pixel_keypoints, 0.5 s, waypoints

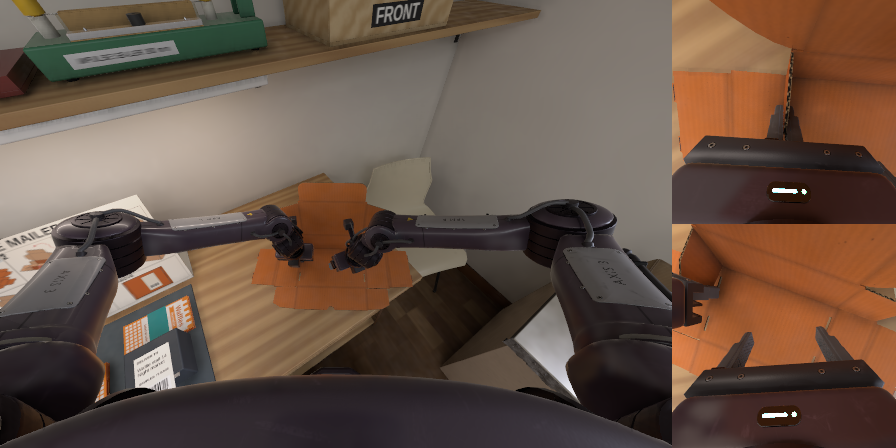R 31 119 730, -19 27 95, 91 -31 27, 90. L -125 122 785, 1 37 93, 100 2 -2, 3. Base. Head 0 52. Camera 708, 0 -62 -78

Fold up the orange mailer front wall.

R504585394488608404497569409 L454539515465553512461552512
